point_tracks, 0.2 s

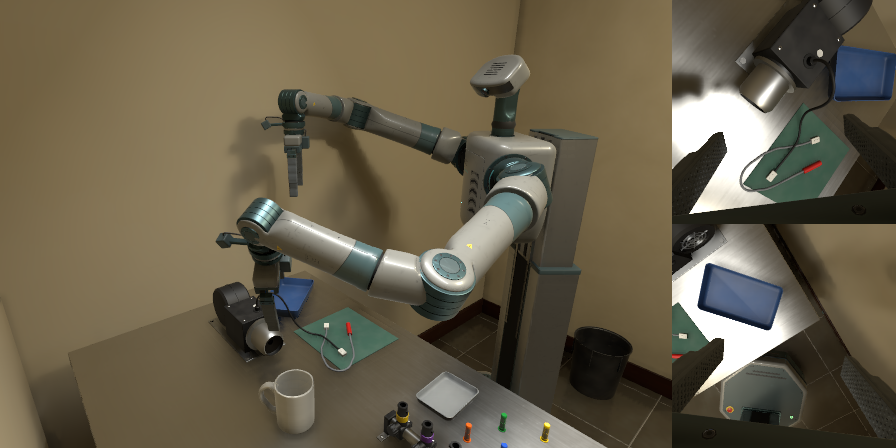R -125 -117 1283, 1 94 34, 3 -34 94, 128. L -137 173 934, 0 68 73, -1 -73 68, 128. Camera 658, -1 -94 -33
0: (293.9, 147.9, 1.242)
1: (292.5, 192.2, 1.213)
2: (298.3, 180.4, 1.352)
10: (269.3, 266.4, 0.846)
11: (278.2, 271.9, 0.985)
12: (272.4, 327.0, 0.883)

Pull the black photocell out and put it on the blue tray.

0: (293.9, 147.8, 1.242)
1: (292.5, 192.1, 1.213)
2: (298.3, 180.4, 1.352)
10: (260.3, 251.0, 0.898)
11: (270.6, 265.8, 1.031)
12: (264.4, 312.3, 0.916)
